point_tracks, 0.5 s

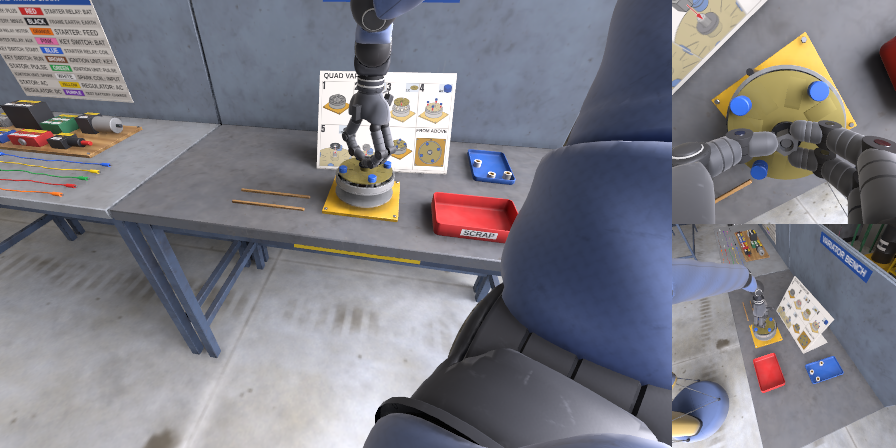R 77 -165 786, 0 77 63, 67 47 -57, 10, tips 0 -18 158, 15 15 160, -15 15 160. Base. Head -43 39. Camera 483, 0 -78 -63
0: (367.4, 114.7, 0.710)
1: (360.1, 158.4, 0.795)
2: (368.5, 162.5, 0.778)
3: (0.000, -0.018, 0.158)
4: (0.015, 0.015, 0.160)
5: (-0.015, 0.015, 0.160)
base: (0.000, 0.000, 0.000)
head: (-0.748, 0.678)

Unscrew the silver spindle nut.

0: (366.5, 114.9, 0.708)
1: (359.8, 161.0, 0.783)
2: (367.3, 160.5, 0.785)
3: (0.000, -0.009, 0.154)
4: (0.015, 0.006, 0.156)
5: (-0.015, 0.007, 0.156)
